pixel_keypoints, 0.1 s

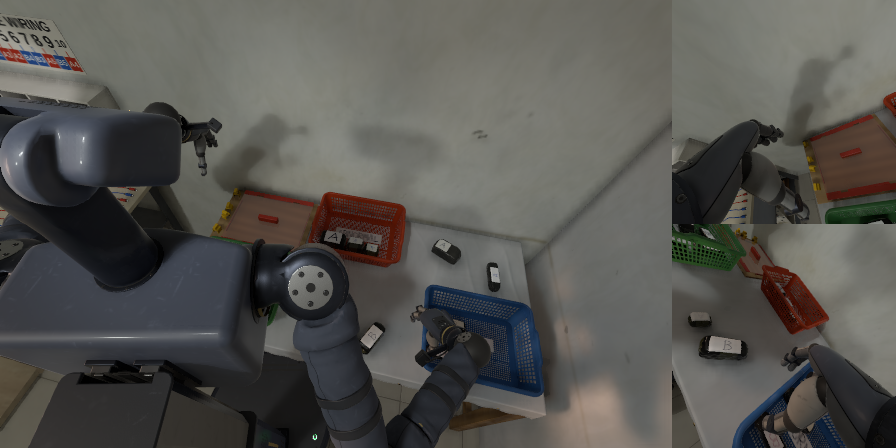R 244 307 883, 0 60 80, -28 -77 57, 77, tips 15 1 125, 24 93 126, 7 93 126, -10 40 66, -21 39 59. L -362 -190 897, -2 60 80, 1 80 -60, 96, tips 15 12 123, 21 -106 124, 4 -106 125, -13 -107 122, -28 -104 102. Base. Camera 1780, 2 -60 -80

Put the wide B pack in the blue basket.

R581634506582684505561633505t500500500i500500500m500500500r500500500l500499501 L358345500 B500500500
